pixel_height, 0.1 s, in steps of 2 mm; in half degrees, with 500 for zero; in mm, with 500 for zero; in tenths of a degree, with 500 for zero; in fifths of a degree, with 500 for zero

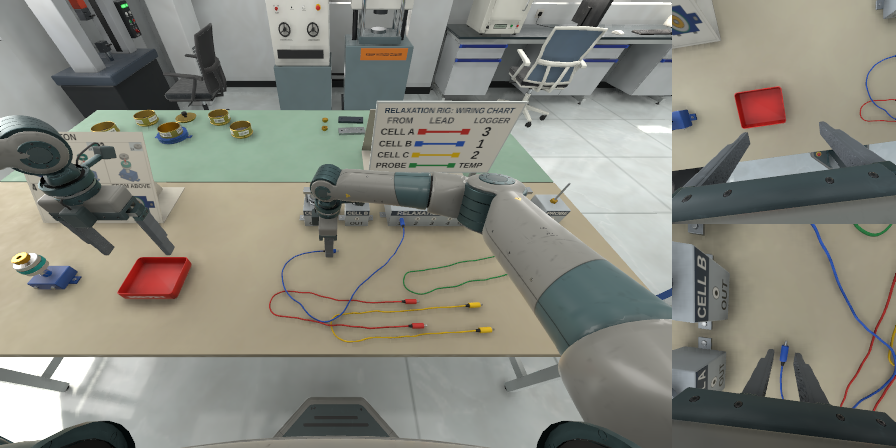R -19 643 461, 0 100 -1, -1 -1 -100, 36. L -447 462 330, 0 100 0, 100 0 0, 128. Base. Head 0 49. Camera 1489, 0 75 66, 100 0 0

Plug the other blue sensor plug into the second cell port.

R329249417500500500500 L136247513 B500500500
